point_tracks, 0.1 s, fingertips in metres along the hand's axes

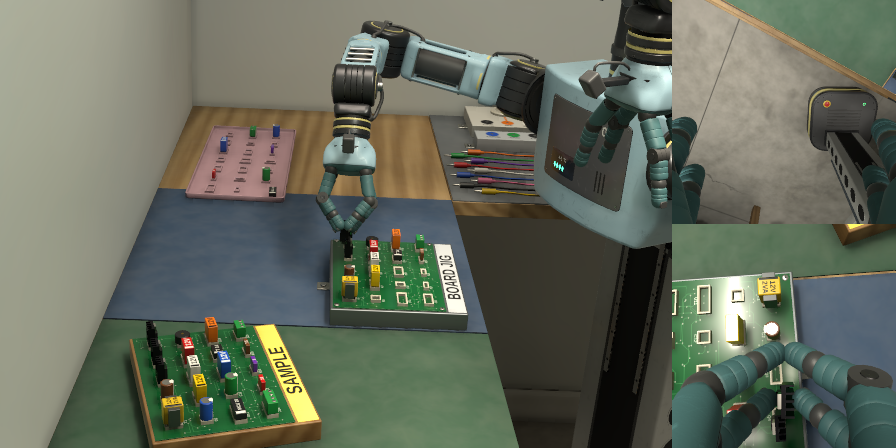R 14 -2 1594, -7 99 -10, -100 -7 4, 0, tips 19 -6 131, 19 7 131, -19 13 131, -19 -13 131. L 337 -58 1159, -4 91 41, -44 -38 81, 112, tips 19 66 131, 19 -66 131, -19 -66 131, -19 66 131. Base. Camera 755, 5 -91 -40
0: (349.5, 146.6, 1.606)
1: (350.6, 222.4, 1.594)
2: (337.9, 221.6, 1.595)
3 thumb: (0.019, -0.006, 0.131)
4 index: (0.019, 0.007, 0.131)
5 middle: (-0.019, 0.013, 0.131)
6 ring: (-0.019, -0.013, 0.131)
10: (648.5, 69.7, 1.110)
11: (593.2, 153.4, 1.212)
12: (671.6, 193.0, 1.105)
13 thumb: (0.019, 0.066, 0.131)
14 index: (0.019, -0.066, 0.131)
15 middle: (-0.019, -0.066, 0.131)
16 ring: (-0.019, 0.066, 0.131)
base: (0.000, 0.000, 0.000)

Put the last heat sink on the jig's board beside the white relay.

0: (353.4, 151.6, 1.592)
1: (356.7, 228.1, 1.580)
2: (343.8, 227.5, 1.580)
3 thumb: (0.019, -0.003, 0.130)
4 index: (0.019, 0.004, 0.130)
5 middle: (-0.019, 0.009, 0.129)
6 ring: (-0.019, -0.007, 0.129)
10: (648.6, 69.7, 1.110)
11: (593.2, 153.3, 1.212)
12: (671.7, 193.1, 1.105)
